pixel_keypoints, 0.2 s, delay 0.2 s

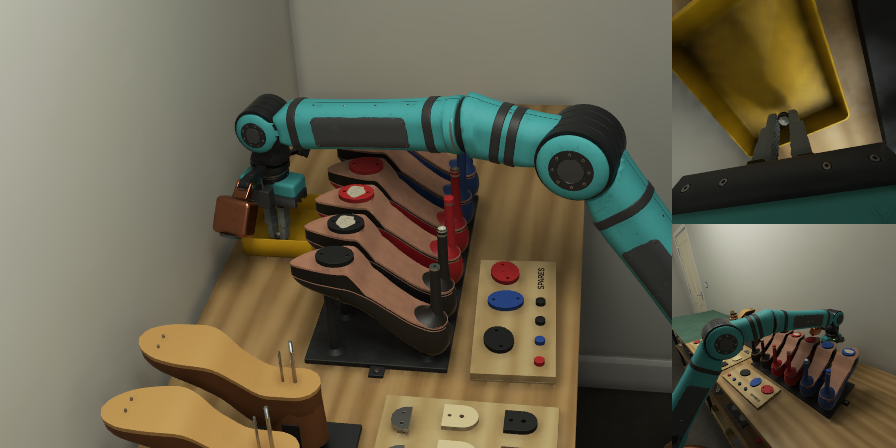R -105 12 2058, 8 83 55, 89 18 -41, 14. Base. Camera 1174, -8 -83 -55

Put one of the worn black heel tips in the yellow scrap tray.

R435425500432505501453512498 B500500500
